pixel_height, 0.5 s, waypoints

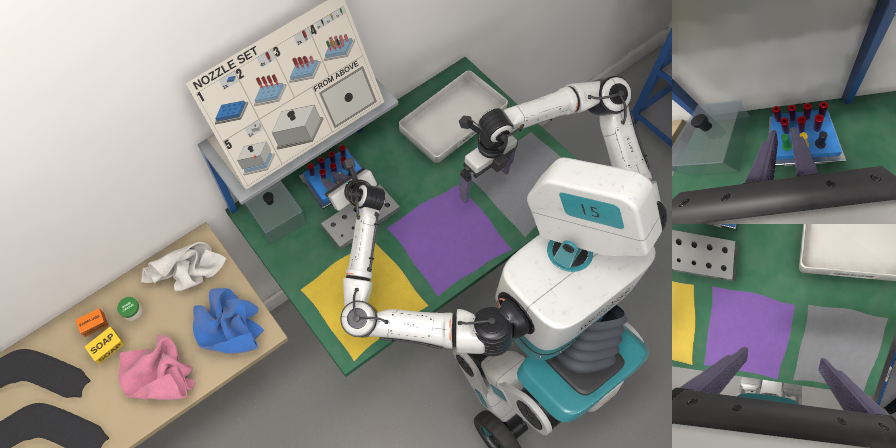R 244 1589 935, 0 100 0, 81 0 58, 128. L -170 1664 1013, -45 64 62, 81 0 59, 24. Base. Camera 1763, -8 88 46, 100 9 0

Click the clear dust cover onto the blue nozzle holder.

L323185113508479507517 B500500500
